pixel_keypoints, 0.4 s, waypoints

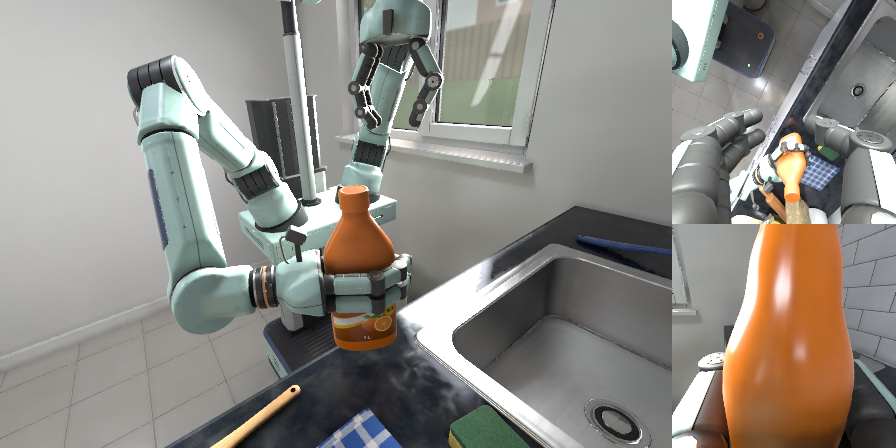R 92 65 442, 99 -13 8, 12 41 -90, 0, tips 0 -13 172, 15 6 174, -15 6 174. L 104 -194 540, 7 90 42, 91 12 -40, 54, tips 0 39 176, 15 -37 178, -15 -37 178. Camera 1328, -7 -91 -42

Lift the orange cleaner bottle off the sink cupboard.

R513501737575489729579495738t500517492i500485494m500485493 L557222502579336499536339503t500500500i500500500m500500500
